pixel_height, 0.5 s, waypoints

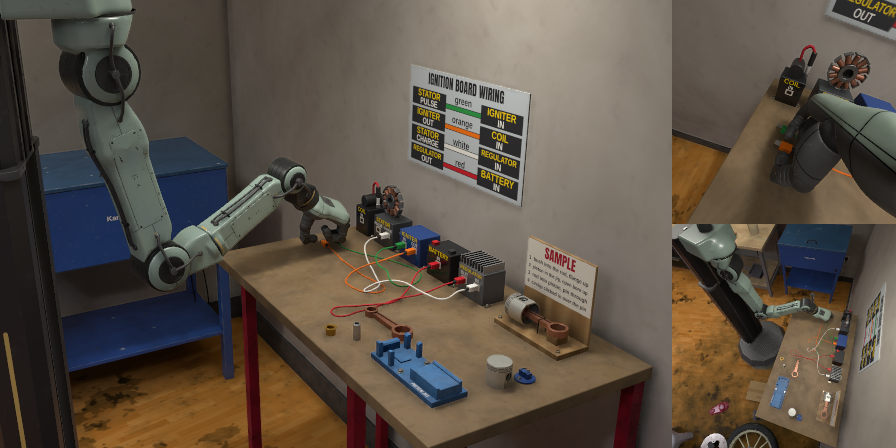R -36 724 1837, -13 94 30, 91 0 41, 13, tips 22 33 129, 23 80 131, 7 52 90, -13 48 80. Base. Camera 734, 0 35 94, 100 0 0

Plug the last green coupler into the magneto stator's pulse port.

R308248000498483503501t500500500i500501500m500500500r500500500
